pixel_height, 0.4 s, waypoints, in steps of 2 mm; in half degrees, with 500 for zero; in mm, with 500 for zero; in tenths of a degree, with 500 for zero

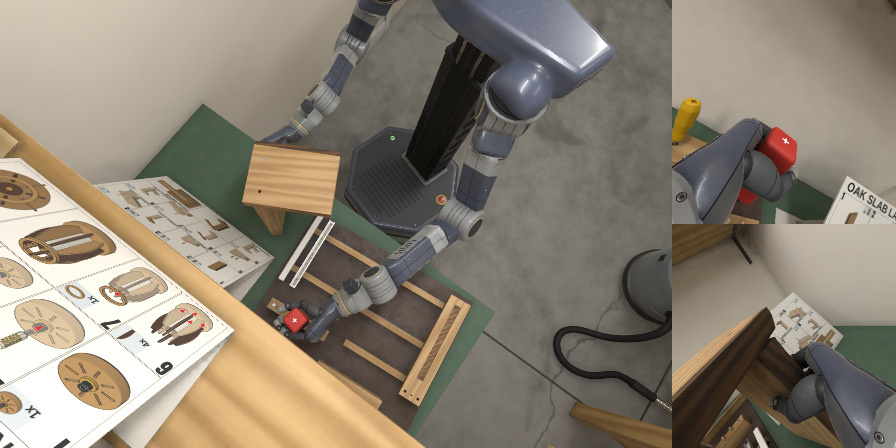R -165 1036 374, -9 32 -94, -100 -1 9, 22, tips 16 25 125, 21 62 126, 5 62 126, -13 61 122, -28 59 109. L -128 1007 25, -95 24 18, 19 4 98, 8, tips 19 -29 122, 20 -58 122, 4 -47 122, -12 -53 121, -27 -70 109. Base. Camera 2103, 0 97 24, 100 0 0

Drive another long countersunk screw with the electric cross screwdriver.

R270177533500500499485t506540483i499482493m500492497r501496499l500496499 L279317546500500500492t503476492i500510497m500501500r500503499l501501500 B500500500
